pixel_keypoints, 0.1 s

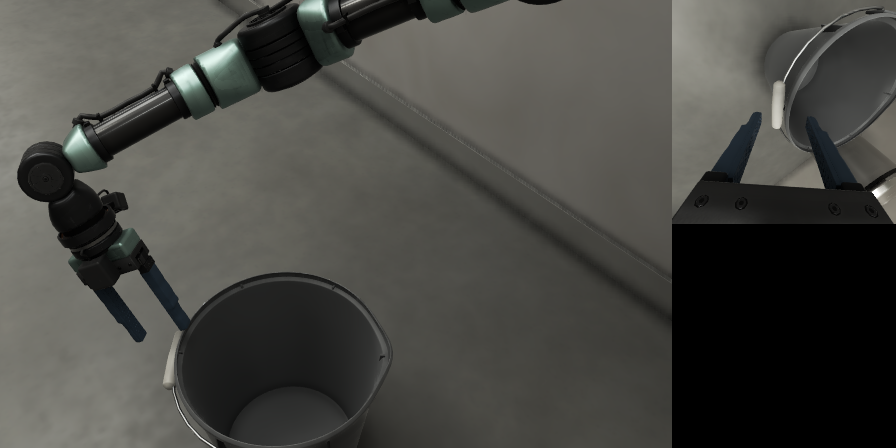R -232 133 833, 39 80 46, 91 -28 -30, 58. Camera 974, 0 -71 -70

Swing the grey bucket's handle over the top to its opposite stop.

R289578521313688520361669520
